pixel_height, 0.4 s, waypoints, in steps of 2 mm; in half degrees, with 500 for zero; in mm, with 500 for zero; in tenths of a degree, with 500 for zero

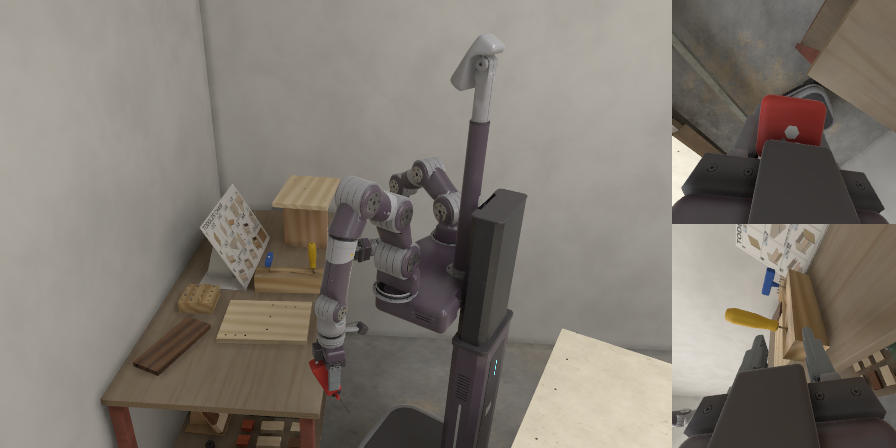R 12 1045 1782, -95 11 -29, -4 89 46, 46. L -15 978 1043, -1 100 0, -27 0 96, 46. Base. Camera 1908, 0 45 89, 100 0 0

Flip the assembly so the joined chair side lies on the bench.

R336239439556518508500 L330377465500500500490 B500500500
